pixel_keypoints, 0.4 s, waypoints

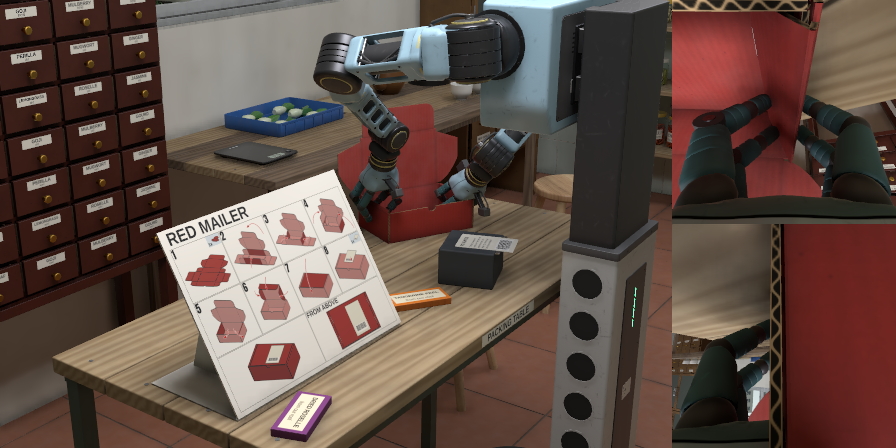R 270 -46 2268, -33 45 83, -88 16 -44, 5, tips 18 -11 129, 19 10 127, -19 9 128, -19 -12 129. L 84 -30 2178, -13 75 64, -90 19 -40, 21, tips 18 19 129, 19 -19 129, -19 -12 129, -19 18 130. Base. Camera 739, -1 -94 -33

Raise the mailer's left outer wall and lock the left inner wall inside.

R637443501616476501610477503t500506498i500495498m500490495r500512495 L552432496531485502539484499t500492498i500512497m500514495r500484495 B500500500
